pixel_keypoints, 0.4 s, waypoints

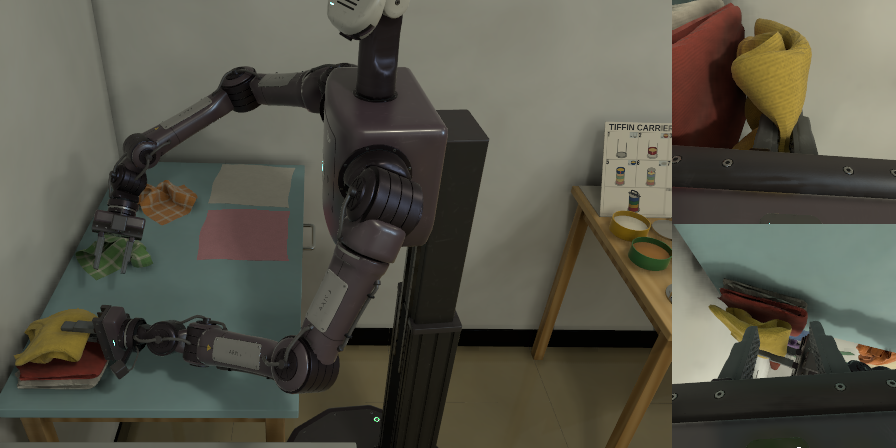R -516 97 1399, -13 97 -22, 93 19 31, 48. L -544 216 1251, -99 -5 12, -3 -82 -57, 9. Base. Camera 1868, 4 -82 -57

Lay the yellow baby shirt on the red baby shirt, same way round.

R286486500 L298666503242656508246669505
